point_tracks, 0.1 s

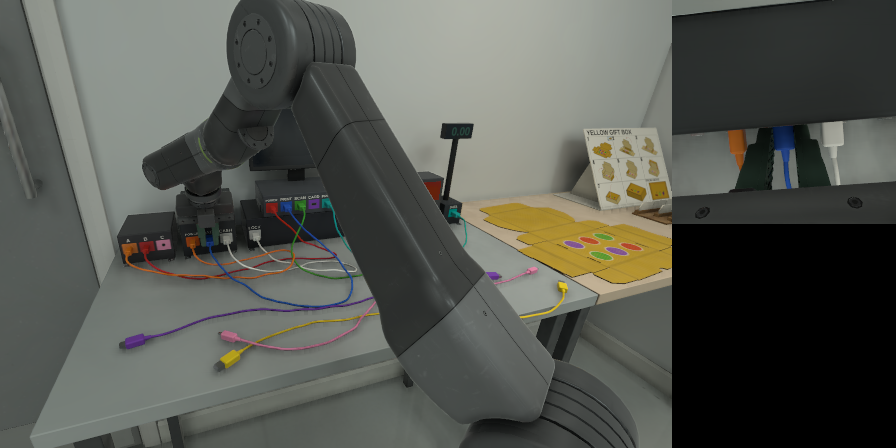R -293 36 791, -16 74 66, 94 -9 33, 15. Base. Camera 1195, 3 -92 -39
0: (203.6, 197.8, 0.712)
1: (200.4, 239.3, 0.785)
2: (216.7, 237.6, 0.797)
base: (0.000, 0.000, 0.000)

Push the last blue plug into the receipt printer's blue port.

0: (204.1, 197.8, 0.713)
1: (198.6, 239.6, 0.784)
2: (219.4, 237.5, 0.799)
